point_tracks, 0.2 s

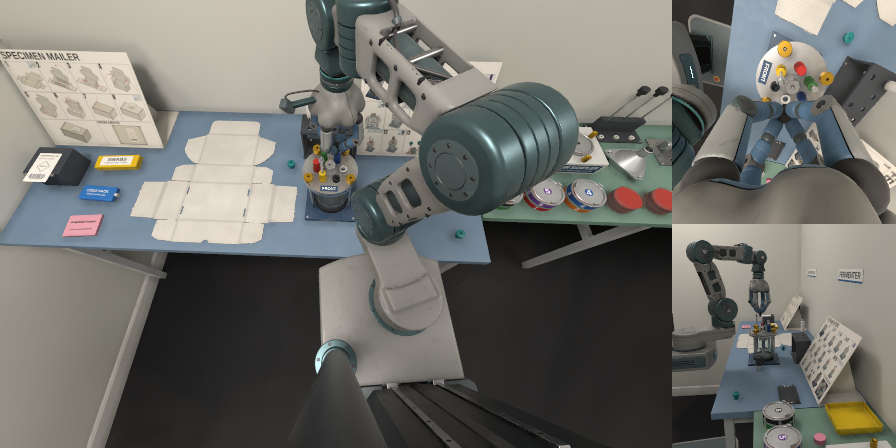R 1 -191 587, -1 39 92, 43 -83 35, 13, tips 0 -16 157, 16 0 157, 0 16 157, -16 0 157. Base. Camera 755, 0 -40 -92
0: (335.8, 99.4, 0.477)
1: (332.3, 147.5, 0.581)
2: (338.3, 137.6, 0.593)
3: (0.000, -0.016, 0.157)
4: (0.016, 0.000, 0.157)
5: (0.000, 0.016, 0.157)
6: (-0.016, 0.000, 0.157)
base: (0.000, 0.000, 0.000)

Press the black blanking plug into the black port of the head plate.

0: (336.2, 118.9, 0.499)
1: (333.9, 160.3, 0.606)
2: (337.7, 154.3, 0.613)
3: (0.000, -0.008, 0.154)
4: (0.004, 0.000, 0.151)
5: (0.000, 0.003, 0.151)
6: (-0.005, 0.000, 0.151)
